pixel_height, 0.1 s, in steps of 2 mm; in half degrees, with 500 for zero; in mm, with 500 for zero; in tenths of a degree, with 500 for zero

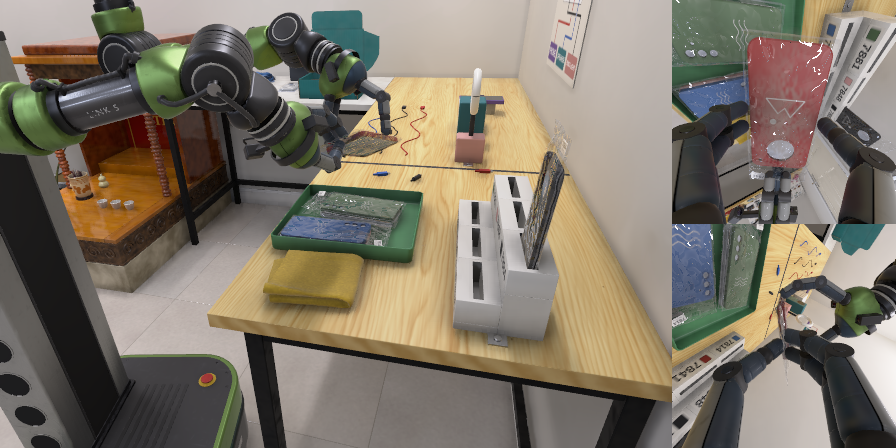R -7 205 655, 48 34 81, -28 -82 51, 0, tips 0 -7 145, 12 7 146, -12 7 147. L 37 228 743, 28 81 -51, 83 -47 -29, 76, tips 0 46 145, 12 -47 147, -12 -47 147. Base. Camera 1203, -2 47 88, 100 4 0

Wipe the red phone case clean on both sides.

R335140499t500527482i500480489m500478487 L361137488500500500501t500502500i500499500m500499500 B500500500
